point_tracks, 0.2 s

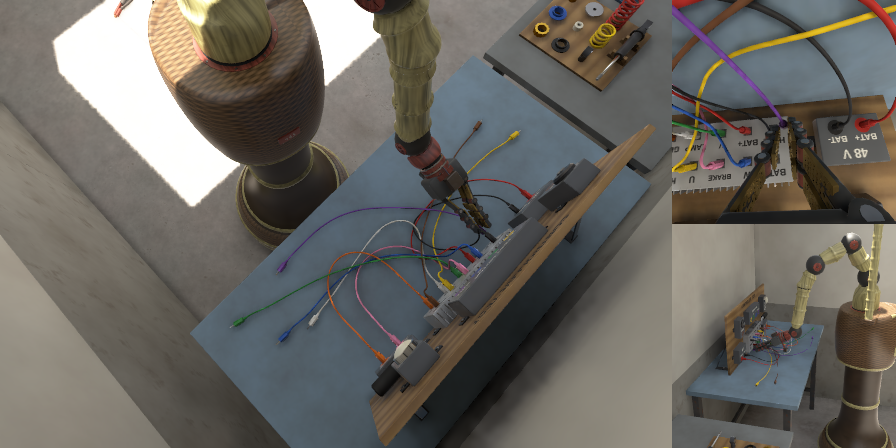R 354 0 989, 64 71 28, 72 -69 12, 11. Base. Camera 1046, -4 -27 -96
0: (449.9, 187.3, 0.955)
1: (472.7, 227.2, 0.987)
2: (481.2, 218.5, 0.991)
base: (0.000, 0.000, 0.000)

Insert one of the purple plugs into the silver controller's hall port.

0: (445.9, 191.5, 0.953)
1: (470.6, 229.8, 0.985)
2: (476.0, 224.2, 0.987)
